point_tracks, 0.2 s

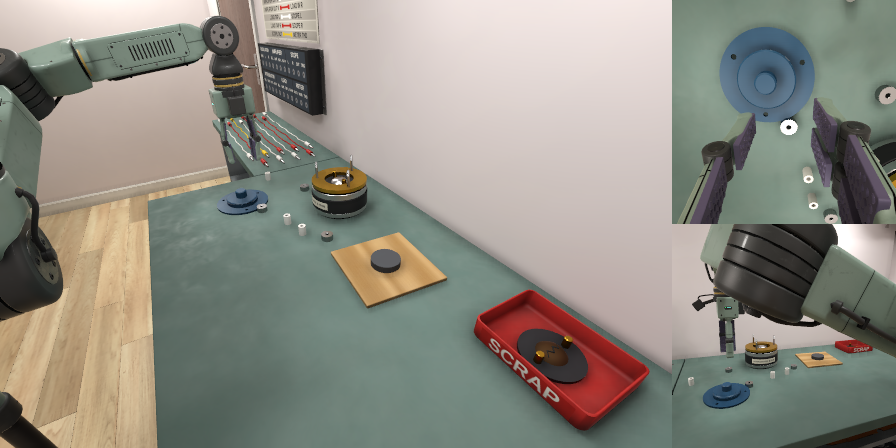R -224 -171 781, 4 84 54, 88 -29 38, 46. Base. Camera 403, -4 -84 -54
0: (231.5, 100.2, 0.716)
1: (228.3, 155.0, 0.769)
2: (255.5, 149.3, 0.794)
base: (0.000, 0.000, 0.000)

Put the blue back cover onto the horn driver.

0: (225.8, 118.4, 0.740)
1: (223.0, 170.4, 0.792)
2: (249.5, 164.5, 0.817)
